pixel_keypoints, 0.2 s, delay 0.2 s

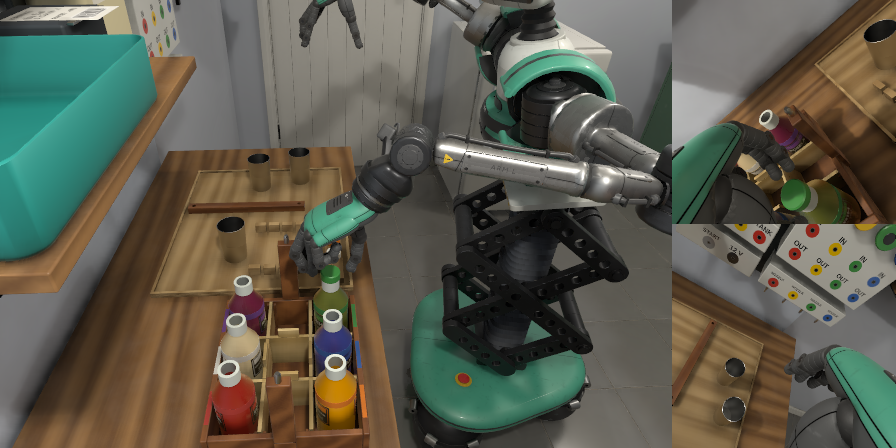R -9 -391 1007, 1 81 58, -99 -9 14, 96, tips 15 -12 123, 21 106 124, 4 106 125, -13 107 122, -28 104 102. L -7 60 699, 2 81 58, 100 -2 0, 41, tips 15 -19 124, 24 -75 125, 7 -75 125, -10 -40 66, -21 -39 59. Base. Camera 641, 0 -81 -58

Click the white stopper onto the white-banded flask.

R494140500 L498414533521516529478517530t500500500i500500500m500499500r500500500l499500500 B500500500
